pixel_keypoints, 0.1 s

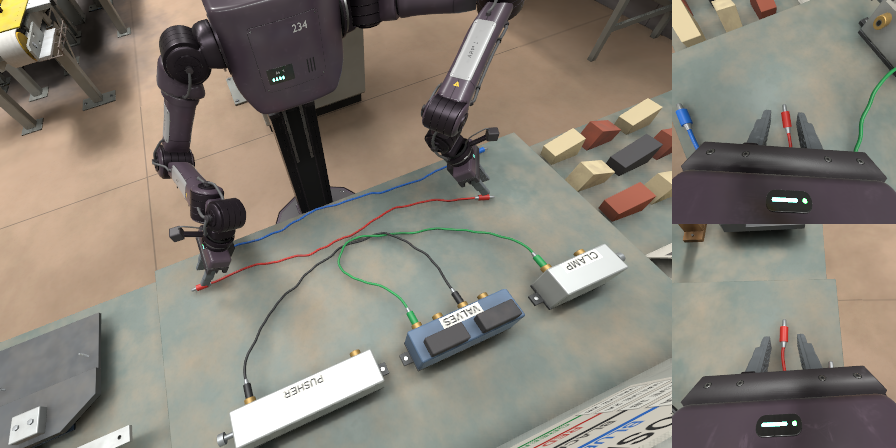R -329 123 828, -46 68 57, -44 -73 52, 37. L 394 -106 887, 69 50 52, -21 83 -51, 37. Base. Camera 783, -10 -54 -84

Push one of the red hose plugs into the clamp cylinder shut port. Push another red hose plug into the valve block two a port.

R378530511369591509364565509 L623405509 B500500500
